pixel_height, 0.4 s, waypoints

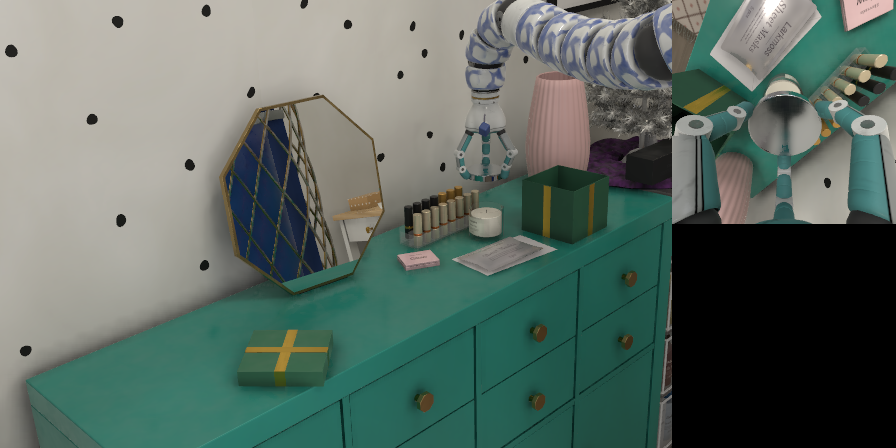R 287 603 1828, 0 100 0, -76 0 65, 75, tips 0 -46 146, 40 23 146, -38 22 146. Camera 759, -2 36 93, 100 7 0

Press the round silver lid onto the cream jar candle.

R485193098496500497485t500530491i462477484m536480484
